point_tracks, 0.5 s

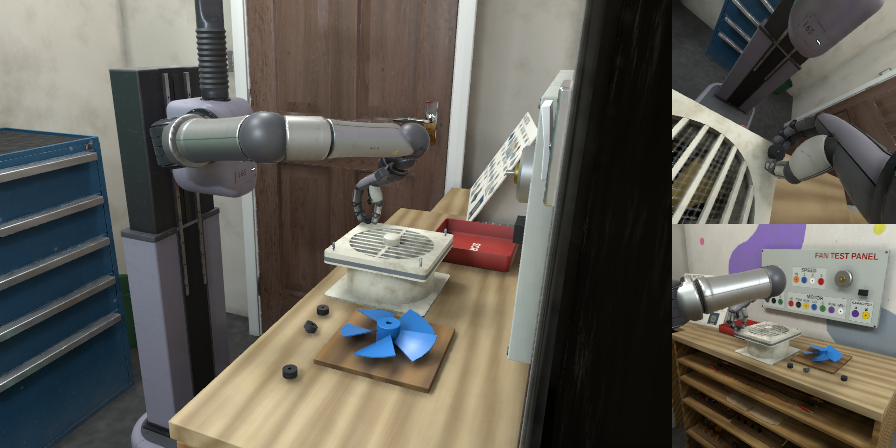R 70 -14 1125, 0 95 32, -70 -23 68, 20, tips 12 23 104, 20 55 105, 6 55 105, -8 36 47. Base. Camera 463, 0 -94 -33
0: (368.6, 161.8, 1.086)
1: (374.2, 218.6, 1.111)
2: (360.6, 214.5, 1.138)
3: (0.012, 0.023, 0.104)
4: (0.020, 0.055, 0.105)
5: (0.006, 0.055, 0.105)
6: (-0.008, 0.036, 0.047)
base: (0.000, 0.000, 0.000)

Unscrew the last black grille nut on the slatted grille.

0: (368.6, 161.8, 1.086)
1: (363.8, 219.8, 1.104)
2: (370.6, 213.5, 1.145)
3: (0.013, 0.020, 0.104)
4: (0.020, 0.060, 0.105)
5: (0.006, 0.059, 0.105)
6: (-0.008, 0.034, 0.054)
